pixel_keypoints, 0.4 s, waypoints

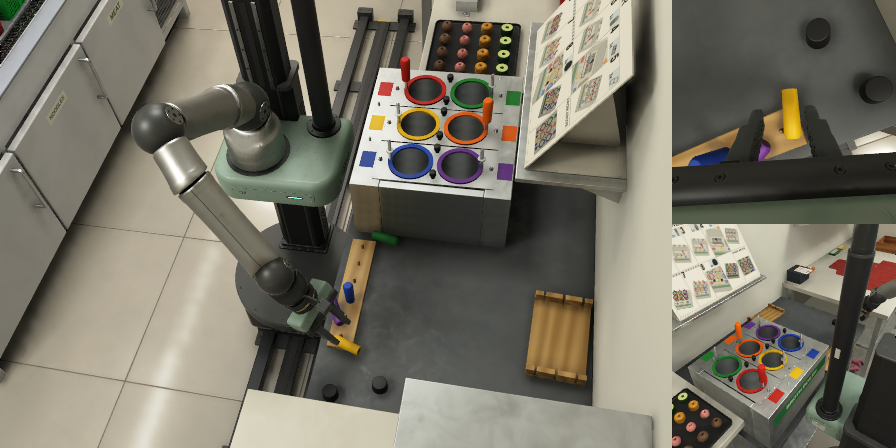R 6 229 1591, 57 57 59, -48 82 -32, 40. Base. Camera 1501, -11 -59 -80

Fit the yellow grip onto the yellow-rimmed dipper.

R470623510509647508496683509 B500500500
